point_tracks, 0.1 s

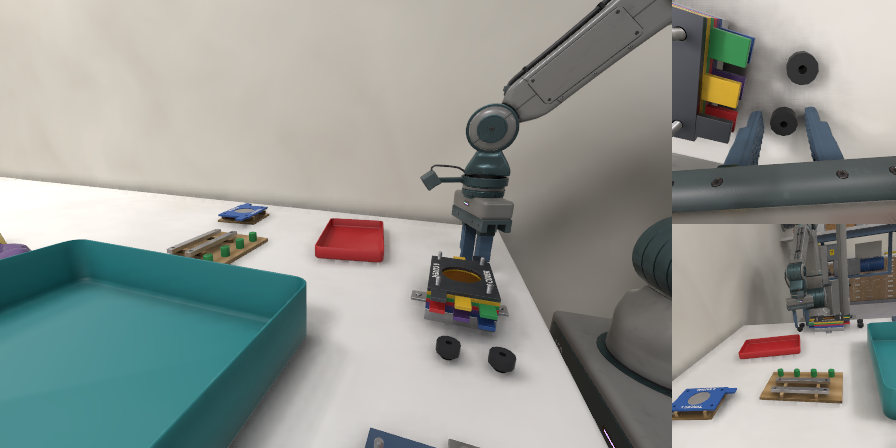R 236 68 553, -1 96 27, -5 -27 96, 39. Base. Camera 231, 2 -96 -28
0: (481.2, 193.8, 0.521)
1: (479.9, 269.3, 0.525)
2: (464.1, 256.0, 0.581)
base: (0.000, 0.000, 0.000)

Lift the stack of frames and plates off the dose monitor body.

0: (481.9, 189.6, 0.518)
1: (480.5, 265.4, 0.523)
2: (464.6, 252.4, 0.579)
